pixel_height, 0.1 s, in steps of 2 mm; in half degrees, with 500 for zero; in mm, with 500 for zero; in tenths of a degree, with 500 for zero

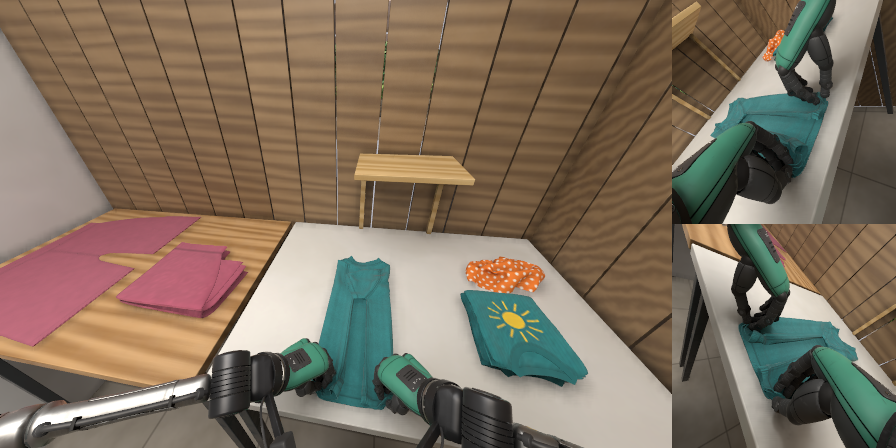R 91 525 188, -6 100 8, -51 -10 86, 5, tips 15 36 125, 21 55 126, 4 57 125, -13 57 122, -28 59 109. L -45 527 211, 8 99 7, -76 10 -64, 0, tips 16 -46 119, 22 -58 124, 4 -55 123, -12 -57 122, -28 -59 109. Base. Camera 1342, -1 54 84, 100 1 0

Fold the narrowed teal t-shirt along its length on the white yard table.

R384395407499500499495t500506499i500493499m500495500r500495500l500495500 L318383406498500501500t503478488i498518493m501506498r500503500l500503500 B500500500
